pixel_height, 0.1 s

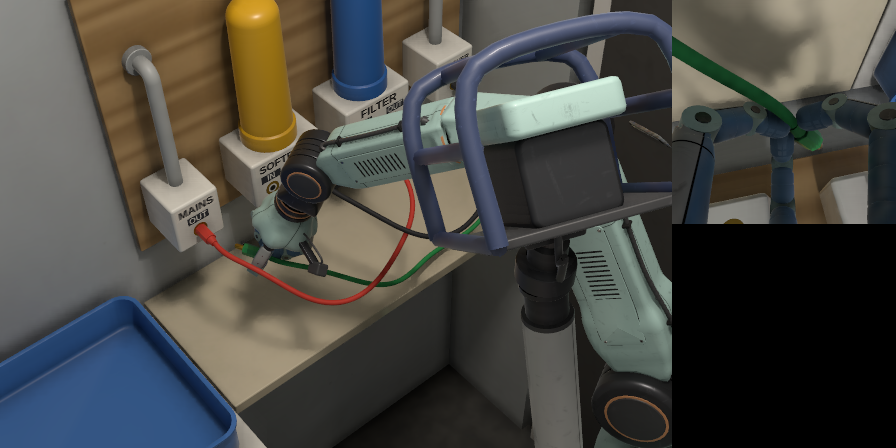R -168 1143 1046, -35 91 21, -94 -34 -9, 4, tips 0 -4 130, 15 11 132, -8 3 130. Camera 1276, -4 72 70, 100 6 0

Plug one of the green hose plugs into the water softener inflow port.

R278244152498519499496t500510493i483488486m514494489
